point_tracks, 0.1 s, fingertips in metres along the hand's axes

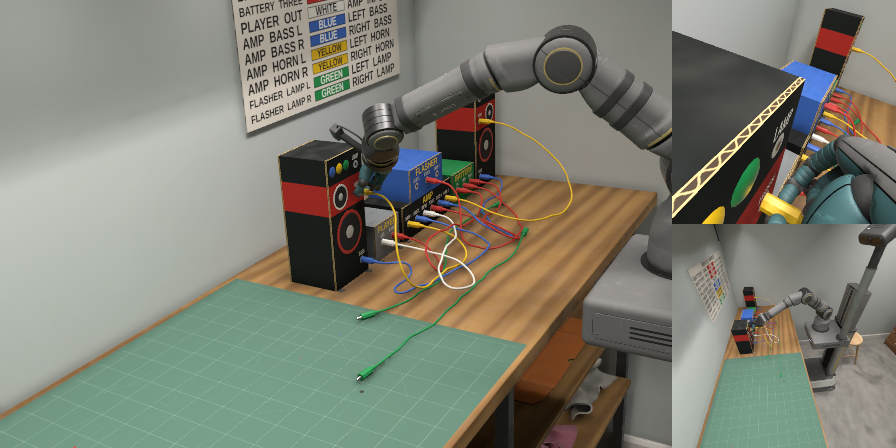R 50 -54 1541, -40 77 50, 53 -25 81, 3, tips 14 28 90, 15 50 93, 6 38 53. Base. Camera 664, -7 -93 -35
0: (388.7, 143.4, 1.481)
1: (358.2, 196.1, 1.532)
2: (364.4, 193.4, 1.551)
3 thumb: (0.014, 0.028, 0.090)
4 index: (0.015, 0.050, 0.093)
5 middle: (0.006, 0.038, 0.053)
base: (0.000, 0.000, 0.000)

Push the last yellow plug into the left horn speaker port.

0: (390.7, 139.6, 1.475)
1: (359.8, 192.8, 1.525)
2: (366.6, 189.9, 1.546)
3 thumb: (0.014, 0.025, 0.090)
4 index: (0.015, 0.051, 0.092)
